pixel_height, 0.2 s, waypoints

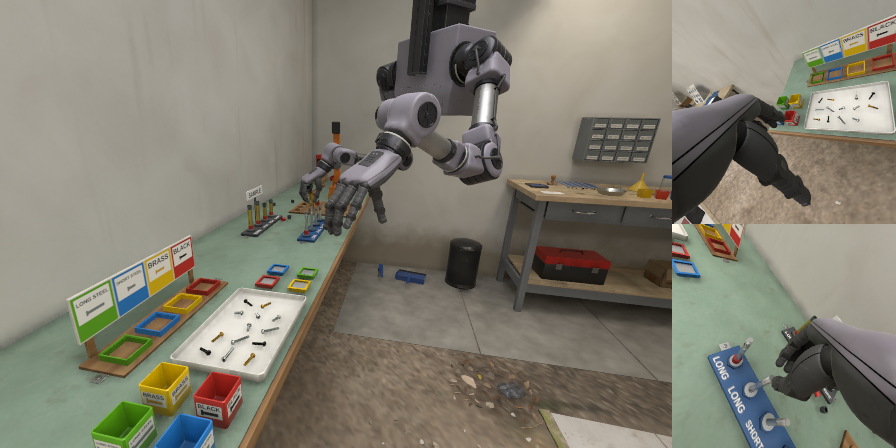R -98 322 1322, 0 100 0, -95 0 -31, 14, tips 15 33 124, 22 62 125, 5 61 125, -11 40 66, -27 37 59. L 44 181 577, 0 100 0, 88 0 48, 96, tips 15 12 123, 26 -105 124, 5 -106 125, -16 -106 122, -40 -102 103. Base. Camera 464, 1 31 95, 100 -2 0

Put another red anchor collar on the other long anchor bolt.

R310198144500500500517t500490500i501509500m500510500r500500499l500499499 B500500500
